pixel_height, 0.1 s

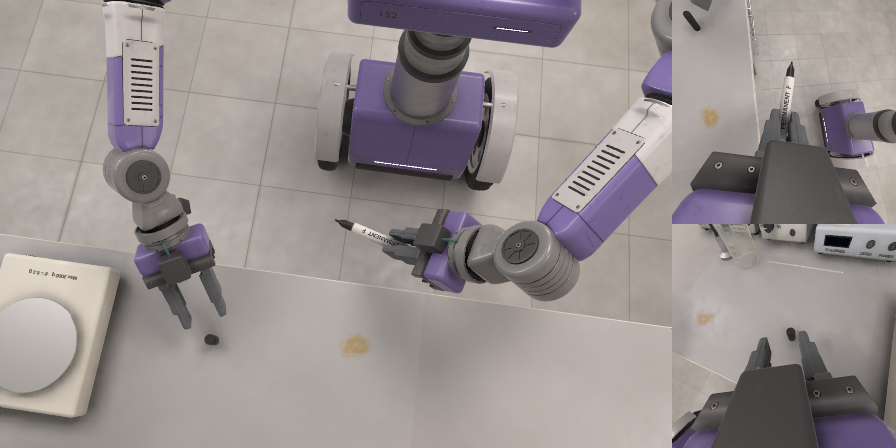R -191 778 77, 27 64 -72, -94 1 -35, 42. L 91 740 167, -58 77 26, 41 0 91, 15. Camera 850, 0 97 26, 100 0 0

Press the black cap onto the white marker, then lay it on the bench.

R196313070500504501500 L397243110500500500485
